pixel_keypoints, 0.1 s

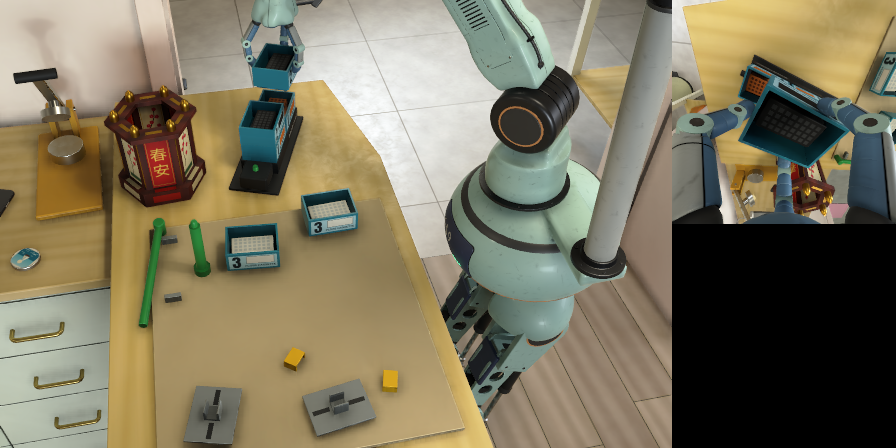R -121 -349 1519, 1 72 70, -22 68 -70, 81, tips 0 -45 146, 43 25 147, -43 25 147. Base. Camera 1046, 1 -71 -70

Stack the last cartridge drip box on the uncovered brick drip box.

R436171535443232529434263538t500508499i479494497m521493497 B500500500
